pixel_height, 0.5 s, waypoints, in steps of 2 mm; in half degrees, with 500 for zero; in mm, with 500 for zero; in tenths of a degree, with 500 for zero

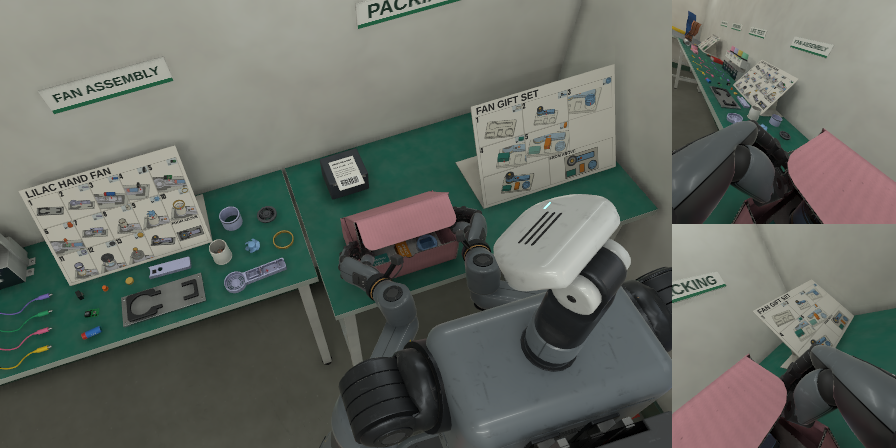R 179 1100 779, -60 44 67, 75 0 67, 2, tips 15 38 123, 24 58 126, 6 54 124, -14 59 121. L -55 1103 703, 10 44 89, 99 1 -12, 1, tips 16 -38 123, 24 -57 125, 6 -54 124, -13 -52 120. Base. Camera 2004, -8 81 58, 99 10 0

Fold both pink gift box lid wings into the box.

R449216452500499500498t503507498i500489496m500498499r500500500 L358247449498501500499t503491497i500508497m500500500r500500500 B500500500
